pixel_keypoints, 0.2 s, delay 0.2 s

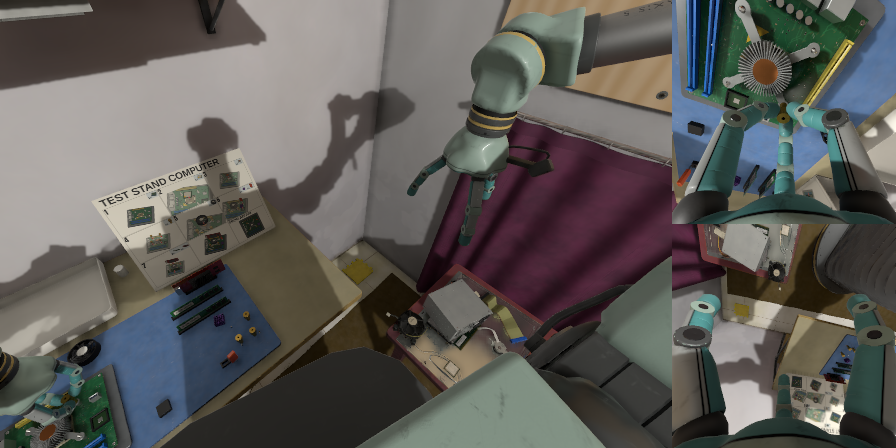R 220 -35 497, 0 70 71, -90 31 -31, 142, tips 0 -82 147, 71 41 147, -71 41 147. L -530 343 521, 0 70 71, -99 8 -7, 9, tips 0 12 146, 10 -8 146, -12 -4 147. Base. Camera 1474, 0 -70 -71

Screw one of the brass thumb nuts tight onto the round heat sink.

R640384500647453500581490500 L178734500226759503236760498t500491495i490513492m518502492 B500500500
